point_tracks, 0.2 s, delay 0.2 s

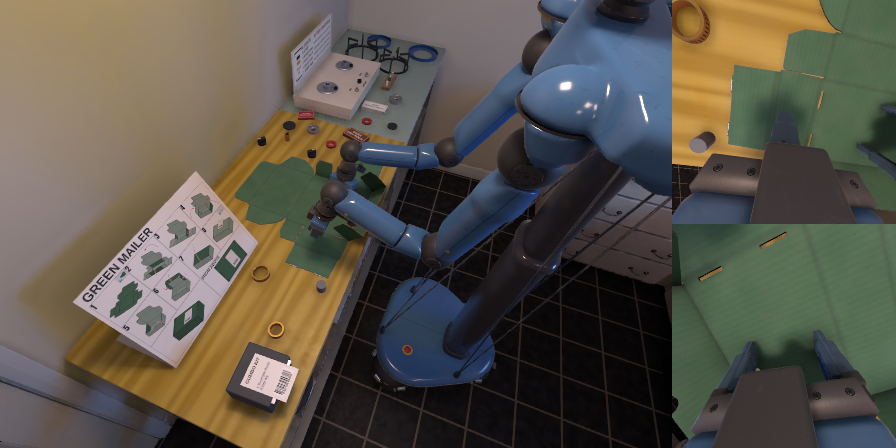R 9 -72 1308, -19 77 61, -82 -47 34, 81. L -67 31 1149, -27 51 82, 38 -72 58, 0. Base. Camera 1003, 3 -62 -79
0: (343.9, 176.6, 1.234)
1: (348.5, 210.0, 1.291)
2: (326.5, 197.9, 1.325)
10: (323.5, 213.0, 1.051)
11: (315.9, 230.3, 1.155)
12: (313.4, 234.8, 1.143)
base: (0.000, 0.000, 0.000)

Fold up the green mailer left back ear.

0: (343.5, 180.0, 1.247)
1: (348.1, 213.0, 1.303)
2: (326.3, 200.9, 1.337)
10: (287.4, 211.4, 1.071)
11: (288.4, 231.3, 1.173)
12: (285.6, 235.7, 1.161)
